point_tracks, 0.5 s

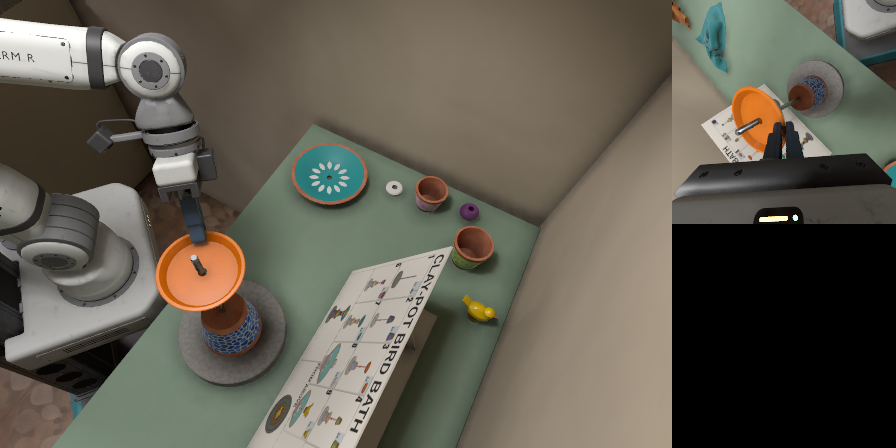R -196 10 634, 8 88 47, -20 -45 87, 5. Base. Camera 859, 3 -50 -86
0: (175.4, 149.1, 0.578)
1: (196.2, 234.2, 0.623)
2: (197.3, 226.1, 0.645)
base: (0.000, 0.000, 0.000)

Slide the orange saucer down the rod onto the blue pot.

0: (194.2, 193.9, 0.668)
1: (211.3, 264.7, 0.716)
2: (211.8, 258.2, 0.733)
